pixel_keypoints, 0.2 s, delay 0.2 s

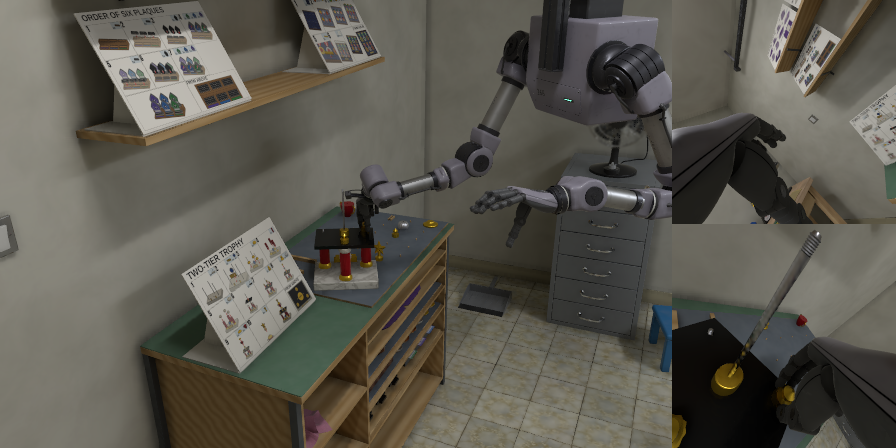R 92 8 2052, 3 93 37, -15 -36 92, 17, tips 6 31 123, 22 61 124, 5 65 125, -12 41 58, -27 39 54. L 352 3 1387, -68 73 2, 71 66 27, 96, tips 15 12 123, 26 -105 124, 5 -106 125, -16 -106 122, -40 -102 103. Base. Camera 975, -4 -92 -38

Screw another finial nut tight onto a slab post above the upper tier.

R527450500527503505529499497t513525492i499492497m500487495r500501498l500501498 L692442500672526501639475501 B500500500
